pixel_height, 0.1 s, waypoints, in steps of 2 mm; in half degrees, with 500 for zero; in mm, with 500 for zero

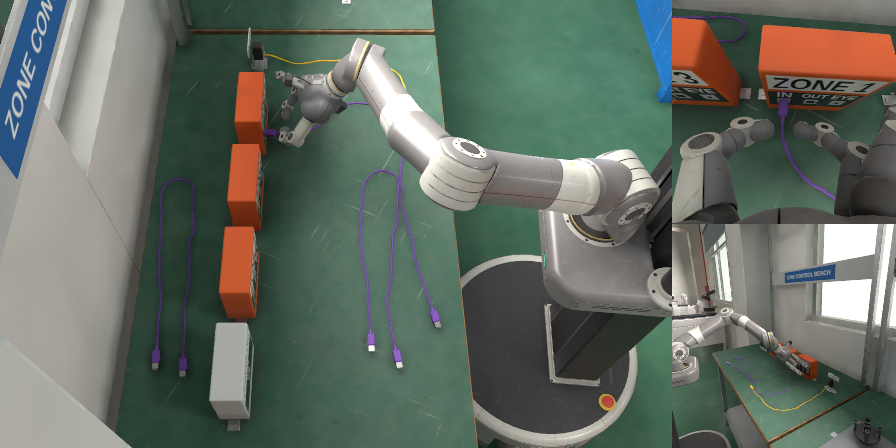R -116 1262 997, -65 76 2, 1 -2 100, 23, tips 0 -24 158, 30 125 156, 0 22 160, -30 125 157. Camera 2192, 0 87 50, 100 -1 0

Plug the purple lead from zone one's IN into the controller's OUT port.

R297135484501478500501t500500501i500500499m500500501r500500500
